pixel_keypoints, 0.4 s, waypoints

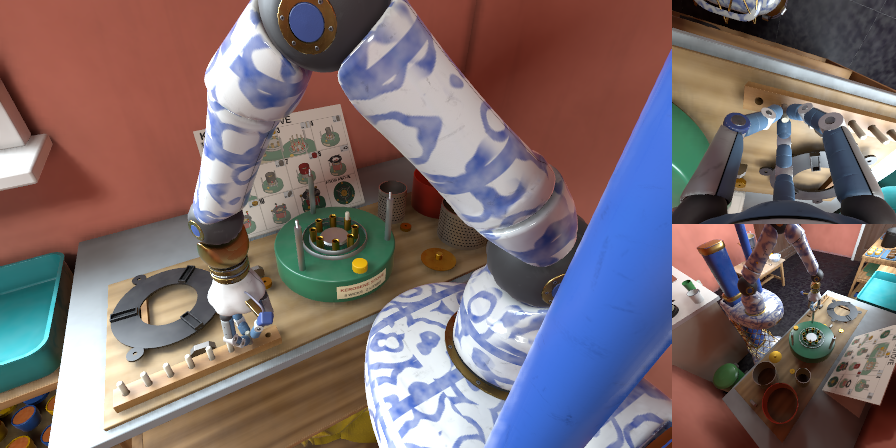R -160 197 645, 3 81 58, -98 15 -15, 7, tips 0 -10 147, 10 6 147, -10 6 148. Base. Camera 1366, -3 -81 -58

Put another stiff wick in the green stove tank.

R395569472414643474403646476t500511493i486492490m514492490 B500500500
